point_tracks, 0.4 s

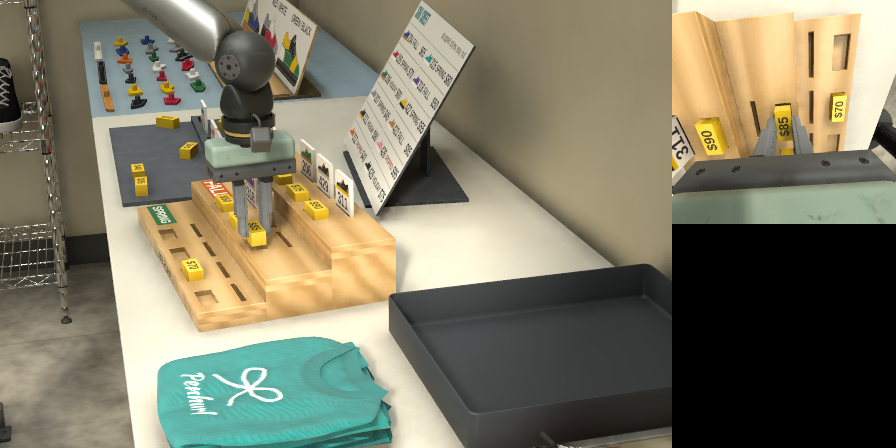R -110 2 1503, 3 93 36, -94 14 -30, 19. Base. Camera 612, -2 -94 -35
0: (248.4, 138.2, 1.460)
1: (267.2, 222.1, 1.508)
2: (239.0, 226.2, 1.497)
base: (0.000, 0.000, 0.000)

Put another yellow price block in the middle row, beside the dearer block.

0: (248.8, 147.9, 1.464)
1: (265.3, 231.5, 1.512)
2: (241.8, 235.1, 1.502)
